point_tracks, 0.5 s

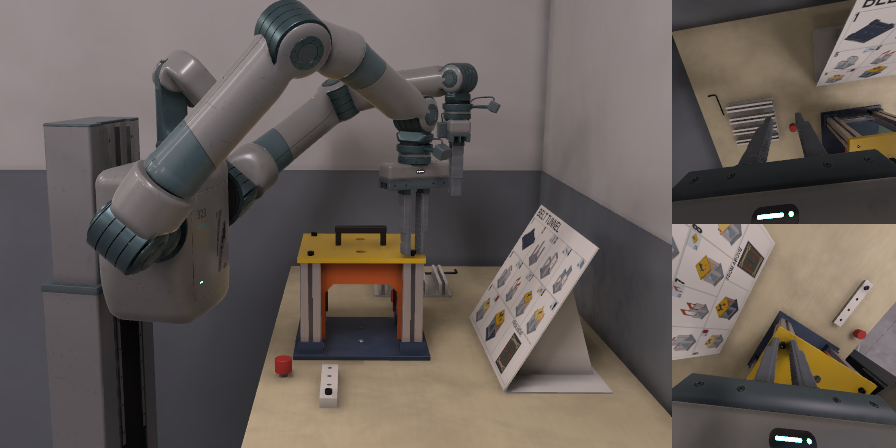R 149 46 1604, 0 98 19, -92 7 -38, 20. L 281 -81 1945, 0 98 20, -1 20 -98, 42. Base. Camera 580, 0 -98 -20
0: (413.0, 185.5, 1.582)
1: (420.7, 245.8, 1.612)
2: (402.6, 247.5, 1.597)
10: (455.5, 137.6, 1.922)
11: (455.7, 190.6, 1.915)
12: (452.3, 186.6, 1.975)
base: (0.000, 0.000, 0.000)

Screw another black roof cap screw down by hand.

0: (412.8, 185.0, 1.581)
1: (409.6, 243.9, 1.624)
2: (414.0, 248.4, 1.585)
10: (455.4, 137.7, 1.922)
11: (455.6, 190.7, 1.915)
12: (452.2, 186.6, 1.976)
